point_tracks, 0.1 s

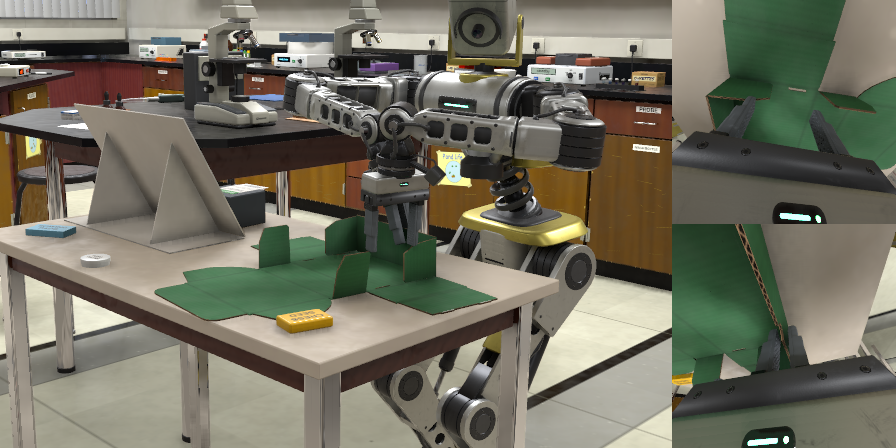R 127 24 1710, 21 97 -8, 80 -13 58, 13. L 97 30 1589, -4 96 27, -84 12 -52, 77. Base. Camera 454, 1 -98 -22
0: (389.0, 173.7, 1.719)
1: (396.2, 237.4, 1.700)
2: (409.8, 234.9, 1.720)
10: (395.1, 172.4, 1.556)
11: (368.2, 243.7, 1.564)
12: (413.6, 236.7, 1.615)
base: (0.000, 0.000, 0.000)

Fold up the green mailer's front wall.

0: (392.2, 178.7, 1.714)
1: (401.9, 241.9, 1.688)
2: (415.5, 239.4, 1.708)
10: (397.4, 176.5, 1.554)
11: (368.3, 246.9, 1.564)
12: (413.7, 240.5, 1.615)
